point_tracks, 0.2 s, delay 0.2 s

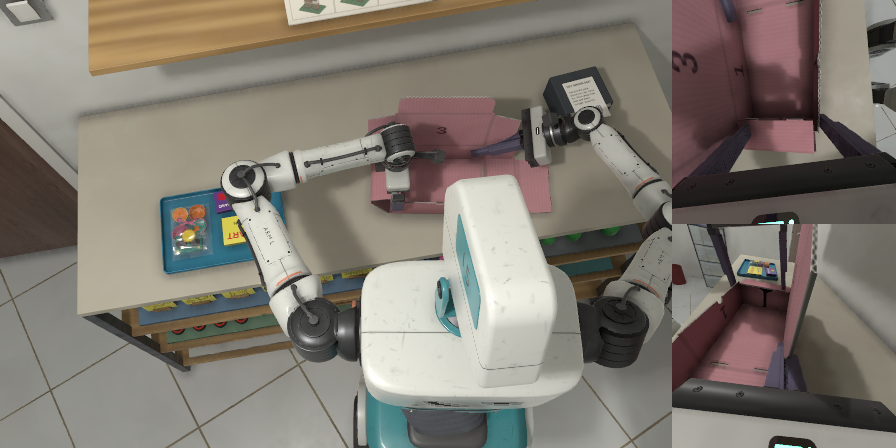R 338 -176 1513, -84 16 52, 3 -94 35, 2. L 137 -105 1467, 7 20 98, 5 98 -20, 126. Base. Camera 2240, -7 -38 -92
0: (525.9, 137.8, 1.451)
1: (476.2, 153.7, 1.509)
2: (475.8, 145.3, 1.517)
10: (394.9, 163.1, 1.350)
11: (396.1, 208.6, 1.453)
12: (391.6, 147.9, 1.482)
base: (0.000, 0.000, 0.000)

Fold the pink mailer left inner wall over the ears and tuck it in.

0: (525.4, 137.6, 1.452)
1: (475.9, 154.0, 1.510)
2: (475.4, 146.5, 1.518)
10: (405.2, 159.7, 1.356)
11: (408.3, 208.5, 1.450)
12: (406.4, 149.2, 1.490)
